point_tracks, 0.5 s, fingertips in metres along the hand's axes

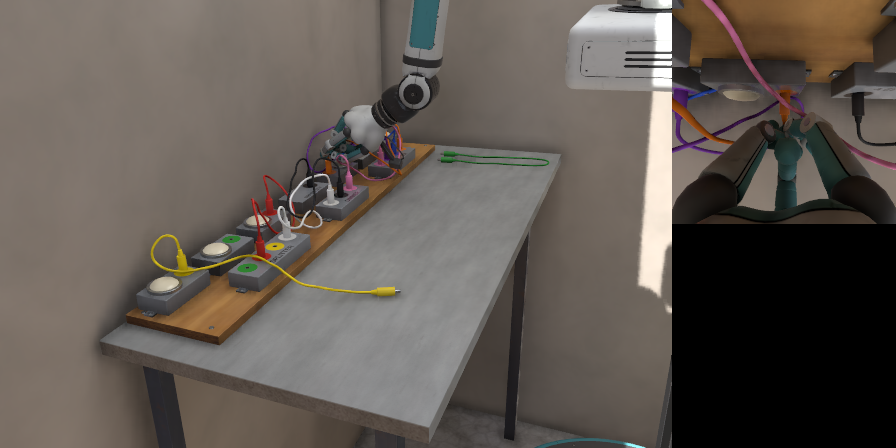R -13 -154 1393, -70 44 56, -71 -43 -56, 23, tips 0 21 117, -5 3 131, 8 12 146, 15 -17 86, -14 -5 147. Base. Camera 473, -5 -92 -38
0: (369.1, 123.7, 1.326)
1: (335.9, 157.5, 1.405)
2: (322.0, 148.0, 1.381)
3 thumb: (0.000, 0.021, 0.117)
4 index: (-0.005, 0.003, 0.131)
5 middle: (0.008, 0.012, 0.146)
6 ring: (0.015, -0.017, 0.086)
7 little: (-0.014, -0.005, 0.147)
base: (0.000, 0.000, 0.000)

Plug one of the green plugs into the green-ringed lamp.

0: (380.4, 72.6, 1.269)
1: (356.1, 120.7, 1.344)
2: (340.2, 109.1, 1.338)
3 thumb: (0.000, 0.021, 0.116)
4 index: (-0.013, 0.004, 0.122)
5 middle: (0.008, 0.012, 0.145)
6 ring: (0.012, -0.017, 0.093)
